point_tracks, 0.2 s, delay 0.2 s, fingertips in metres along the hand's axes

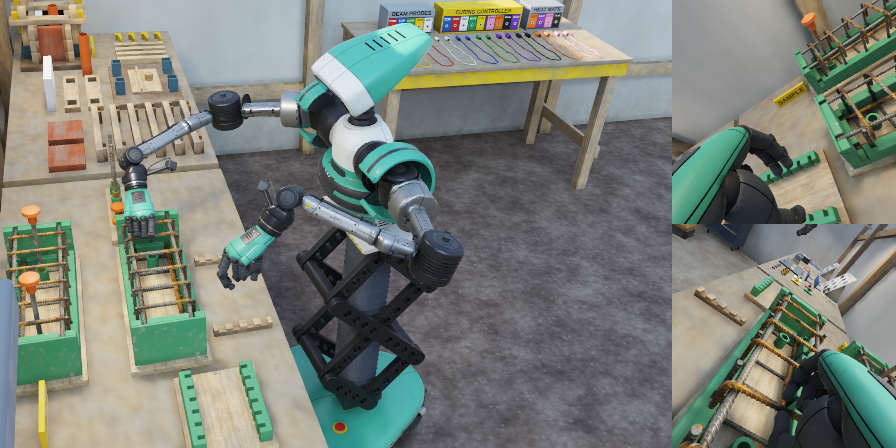R -493 42 1971, 4 91 42, 30 39 -87, 4, tips 18 33 106, 18 61 108, 7 43 74, -10 40 66, -21 39 59. L -206 120 1625, -7 83 55, 88 -21 43, 41, tips 15 -19 125, 24 -74 125, 6 -74 126, -9 -40 65, -21 -39 60. Base. Camera 1284, 7 -83 -55
0: (143.0, 197.1, 1.921)
1: (149.4, 236.9, 1.982)
2: (150.1, 240.5, 1.961)
3 thumb: (0.018, 0.033, 0.106)
4 index: (0.018, 0.061, 0.108)
5 middle: (0.007, 0.043, 0.074)
6 ring: (-0.010, 0.040, 0.066)
7 little: (-0.021, 0.039, 0.059)
10: (240.8, 232.4, 1.559)
11: (253.6, 274.3, 1.638)
12: (227.8, 281.0, 1.612)
13 thumb: (0.015, -0.019, 0.125)
14 index: (0.024, -0.074, 0.125)
15 middle: (0.006, -0.074, 0.126)
16 ring: (-0.009, -0.040, 0.065)
17 little: (-0.021, -0.039, 0.060)
base: (0.000, 0.000, 0.000)

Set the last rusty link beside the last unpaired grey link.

0: (143.7, 201.4, 1.901)
1: (149.2, 237.2, 1.977)
2: (150.1, 242.2, 1.959)
3 thumb: (0.018, 0.033, 0.107)
5 middle: (0.006, 0.043, 0.073)
6 ring: (-0.010, 0.040, 0.065)
10: (240.9, 232.5, 1.559)
11: (253.6, 274.5, 1.638)
12: (227.9, 281.1, 1.612)
14 index: (0.023, -0.074, 0.125)
16 ring: (-0.009, -0.040, 0.066)
17 little: (-0.021, -0.039, 0.059)
